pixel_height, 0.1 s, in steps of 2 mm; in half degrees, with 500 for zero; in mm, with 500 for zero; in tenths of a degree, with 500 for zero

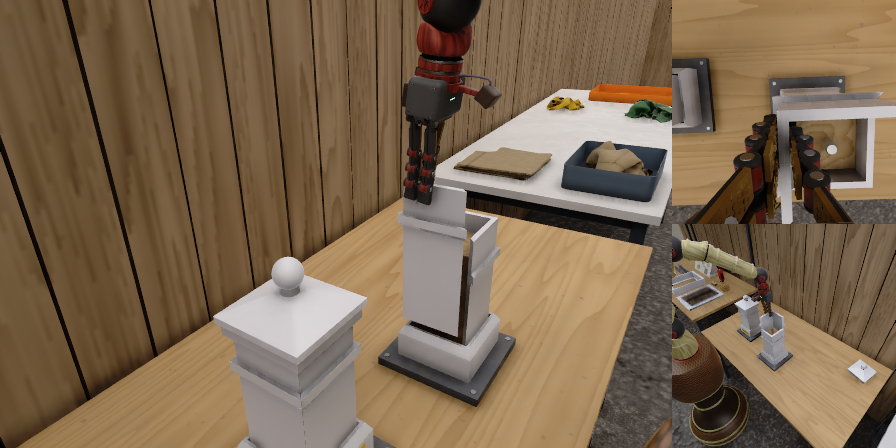R 125 284 736, -10 99 7, 60 0 80, 9. Base. Camera 1388, -2 42 91, 100 5 0

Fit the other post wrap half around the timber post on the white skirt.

R424188551501500499491 B500500500
